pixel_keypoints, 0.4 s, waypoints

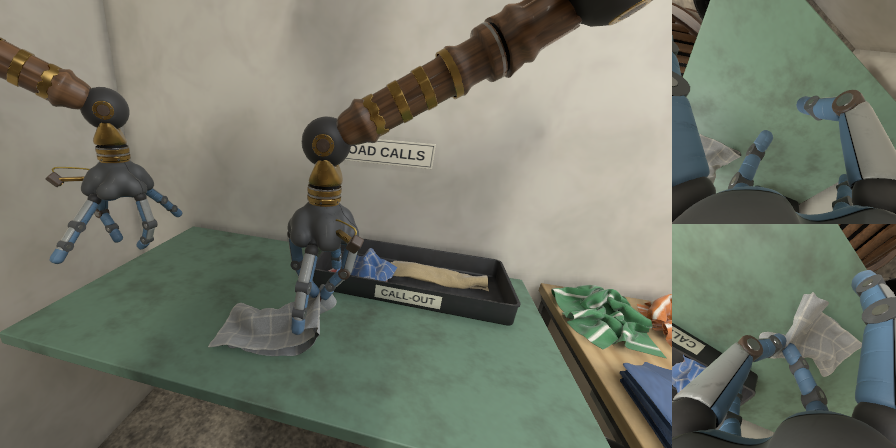R -31 128 653, -5 93 36, -96 -15 24, 0, tips 0 -9 180, 115 0 177, 0 10 180, -116 0 177. L -475 33 767, -6 93 36, -93 -18 32, 55, tips 0 37 179, 146 0 157, 0 -37 179, -146 0 157. Base. Camera 485, 6 -93 -36

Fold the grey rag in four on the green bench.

R490515499492600499483597499t500514492i500500500m500482490r500500500 L285445500281515502307526499t500500500i500500500m500500500r500500501 B500500500
